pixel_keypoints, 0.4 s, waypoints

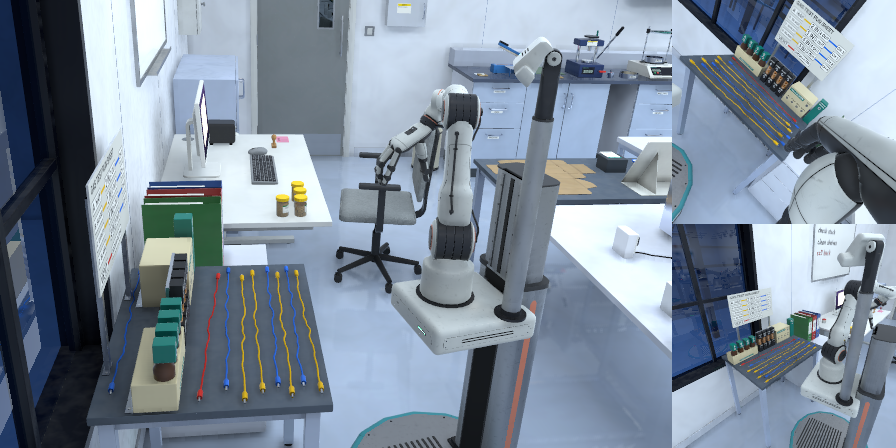R 238 -156 2305, -5 92 40, -94 10 -33, 136, tips 21 -16 175, 30 148 177, 6 149 178, -18 150 173, -40 147 146. Base. Camera 1109, 4 -92 -40

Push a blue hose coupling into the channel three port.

R570381499588429499547434499t500500500 B594484428
